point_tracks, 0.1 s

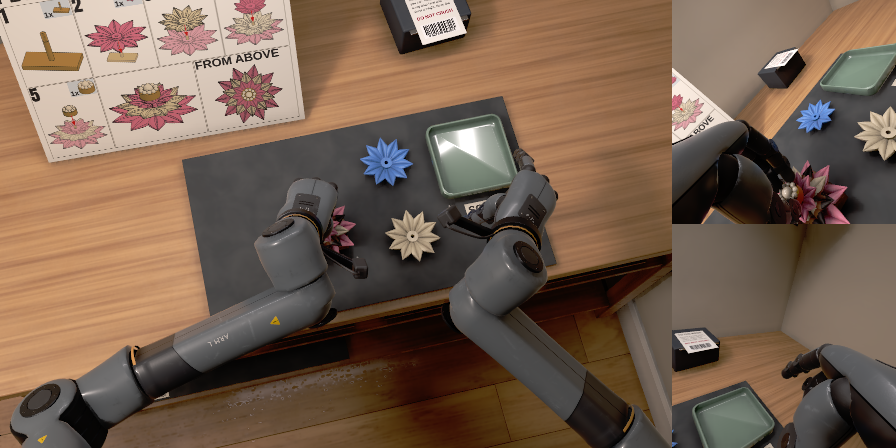R 225 -46 1189, -18 -9 98, 69 -72 6, 71, tips 17 -13 122, 29 105 124, 6 44 75, -13 40 67. L -23 -2 1267, 0 31 95, -16 94 -30, 16, tips 17 -31 123, 25 -64 124, 6 -63 124, -13 -41 60. Camera 1280, 1 -33 -94
0: (532.7, 194.8, 1.072)
1: (474.9, 213.0, 1.186)
2: (519.5, 166.2, 1.192)
3: (0.017, -0.013, 0.122)
4: (0.029, 0.105, 0.124)
5: (0.006, 0.044, 0.075)
6: (-0.013, 0.040, 0.067)
10: (317.9, 194.5, 1.153)
11: (317.6, 233.4, 1.262)
12: (321.7, 210.4, 1.273)
13: (0.017, -0.031, 0.123)
14: (0.025, -0.064, 0.124)
15: (0.006, -0.063, 0.124)
16: (-0.013, -0.041, 0.060)

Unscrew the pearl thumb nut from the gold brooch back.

0: (532.9, 194.4, 1.073)
1: (475.1, 212.6, 1.187)
2: (519.5, 165.9, 1.193)
4: (0.029, 0.105, 0.123)
5: (0.006, 0.043, 0.075)
10: (320.4, 194.2, 1.154)
11: (322.2, 228.0, 1.266)
12: (317.9, 214.9, 1.272)
13: (0.018, -0.035, 0.122)
14: (0.025, -0.061, 0.124)
15: (0.006, -0.062, 0.124)
